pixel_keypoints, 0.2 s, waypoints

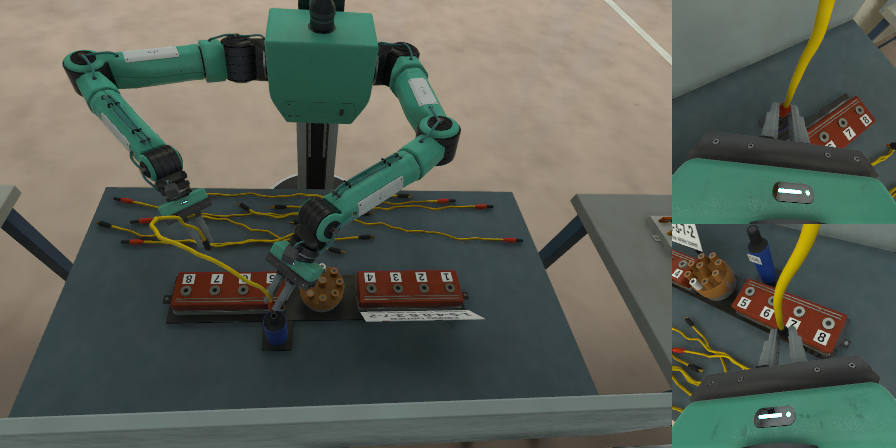R -329 42 899, 38 89 27, -79 46 -40, 14. L -133 166 773, -49 84 23, -79 -54 30, 14. Base. Camera 945, 7 -58 -81

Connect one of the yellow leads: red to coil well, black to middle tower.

R346459499374521496366526502 L463547501435611498441619503 B500500500
